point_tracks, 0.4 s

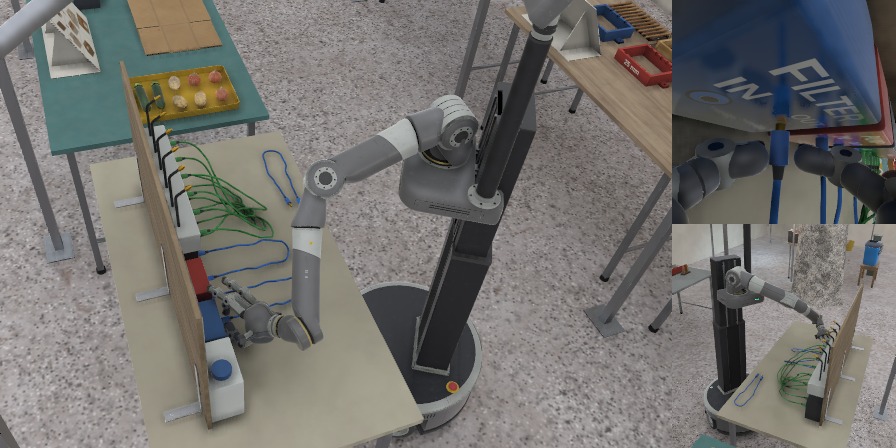R -311 265 1893, -83 -4 56, -13 -96 -26, 18, tips 0 -24 158, 30 99 174, 0 18 161, -30 99 175. Base. Camera 2454, 9 -68 -73
0: (257.5, 322.1, 1.827)
1: (226.1, 323.0, 1.898)
2: (223.8, 310.6, 1.888)
3: (0.000, -0.024, 0.158)
4: (0.030, 0.099, 0.174)
5: (0.000, 0.018, 0.161)
6: (-0.030, 0.099, 0.175)
base: (0.000, 0.000, 0.000)

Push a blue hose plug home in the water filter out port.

0: (259.2, 320.8, 1.836)
1: (226.2, 322.9, 1.902)
2: (223.9, 310.3, 1.892)
3: (0.000, -0.022, 0.158)
4: (0.030, 0.122, 0.159)
5: (0.000, 0.020, 0.161)
6: (-0.030, 0.123, 0.158)
